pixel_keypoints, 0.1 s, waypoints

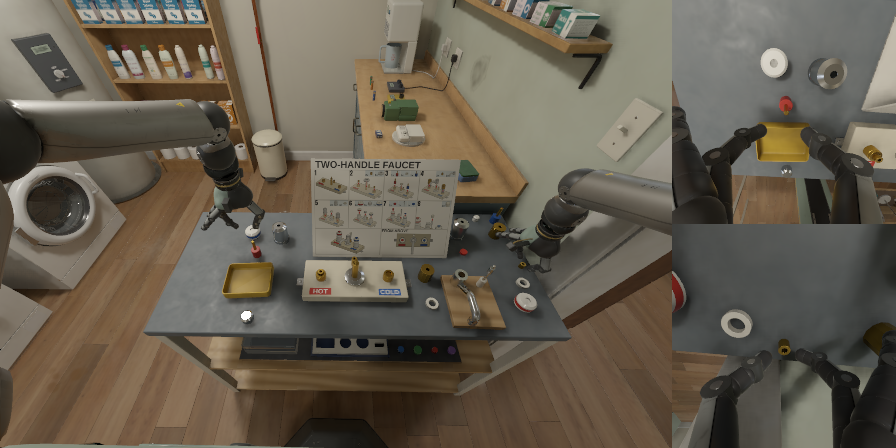R 565 109 779, 18 60 78, -24 -74 63, 26, tips 0 -23 145, 23 103 129, 0 21 147, -23 103 129. L -256 1 737, 0 67 75, 100 1 -1, 38, tips 0 29 145, 23 -103 129, 0 -28 147, -23 -103 129. Base. Head 1 47. Camera 686, 0 -67 -74

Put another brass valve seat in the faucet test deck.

R704522509693566505681544512t500500500i500500500m500500500r500500500 L396451501418499500400499500t500500501i500500501m500500500r500500501 B501500500
